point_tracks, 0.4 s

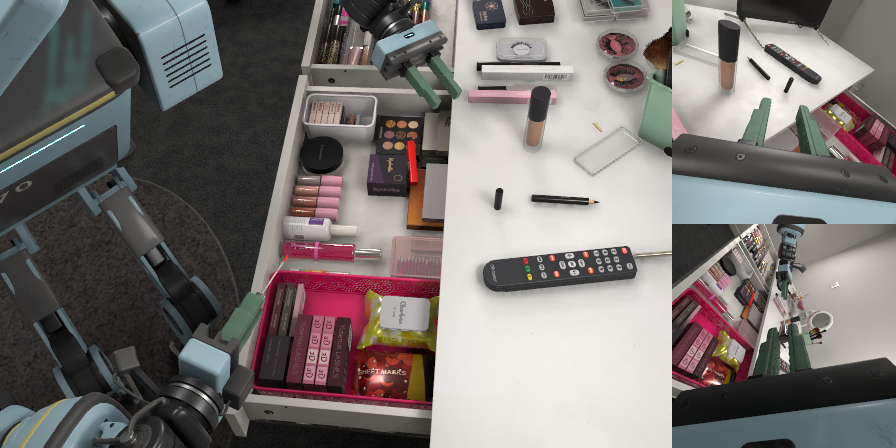R -98 99 901, 39 -66 64, 12 -65 -75, 11. L 169 -203 1227, 54 80 -28, -83 43 -37, 32. Camera 1748, -9 -58 -81
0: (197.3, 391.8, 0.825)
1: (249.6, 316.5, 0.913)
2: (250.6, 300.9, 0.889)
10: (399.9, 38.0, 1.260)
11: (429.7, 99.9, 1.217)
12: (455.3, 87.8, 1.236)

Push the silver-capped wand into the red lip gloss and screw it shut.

0: (197.2, 391.8, 0.825)
1: (249.6, 313.7, 0.909)
2: (250.3, 303.7, 0.894)
10: (409.7, 27.2, 1.250)
11: (423.0, 99.3, 1.226)
12: (452.5, 89.9, 1.237)
